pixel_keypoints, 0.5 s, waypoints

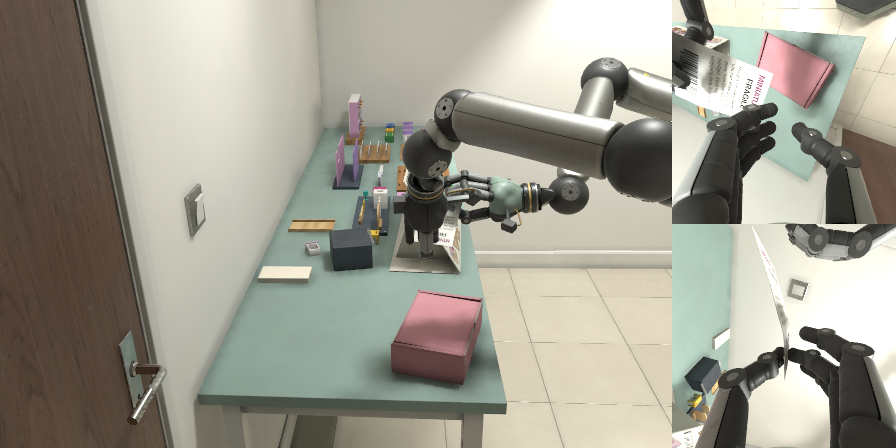R 222 -40 1260, -97 7 21, -20 -73 -66, 0, tips 0 -3 142, 23 26 146, 0 11 141, -23 26 146. L 161 37 1150, 8 62 78, 1 78 -63, 17, tips 0 18 145, 23 -16 147, 0 -17 147, -23 -17 147. Base. Camera 814, -5 -92 -40

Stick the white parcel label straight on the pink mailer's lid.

R667497517t500504498i500501500m500494497r500501500 L587507520587576520585555516t500500500i500500500m500500500r500500500 B500500500
